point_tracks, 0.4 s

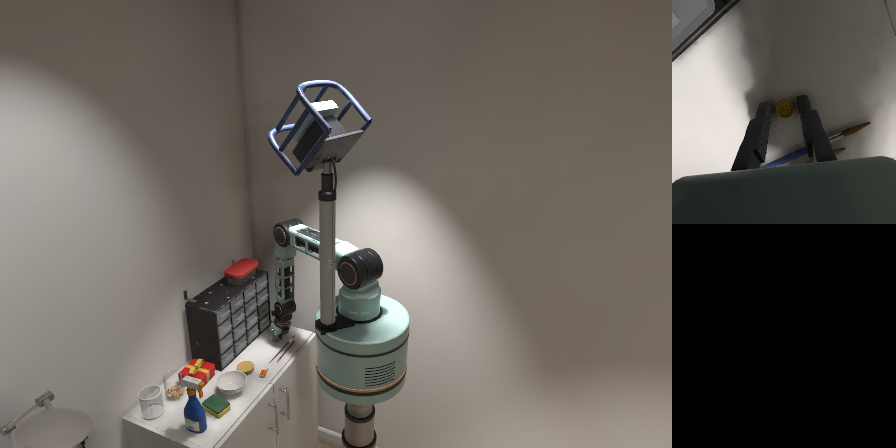R -282 557 2183, -23 80 56, 72 -24 65, 29. Camera 2107, 0 -93 -36
0: (280.2, 322.7, 2.116)
1: (271.8, 341.8, 2.167)
2: (280.0, 337.6, 2.199)

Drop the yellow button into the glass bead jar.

0: (280.0, 322.9, 2.117)
1: (272.4, 341.5, 2.171)
2: (279.0, 338.2, 2.197)
